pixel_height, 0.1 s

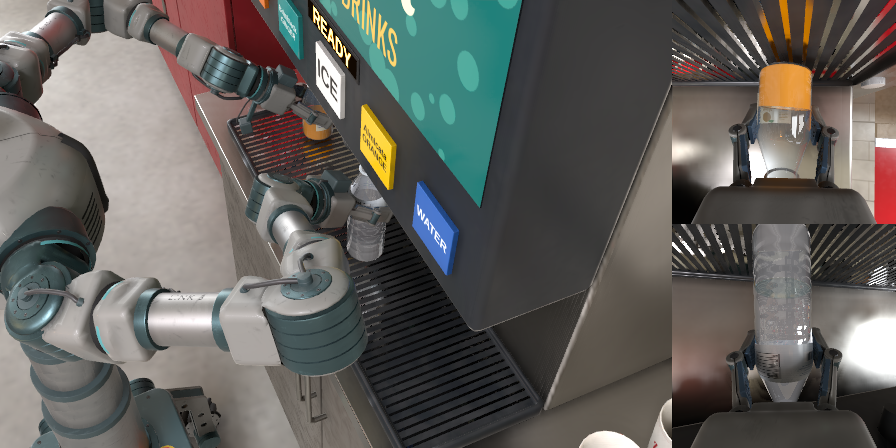R 60 907 876, 67 53 52, -62 0 79, 61. L -24 969 1180, 78 59 21, -26 0 97, 57. Base. Camera 1053, 0 74 67, 100 0 0

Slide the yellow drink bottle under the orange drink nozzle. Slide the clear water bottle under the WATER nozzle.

R378213146500502500496 L329126086500504500496 B500500500
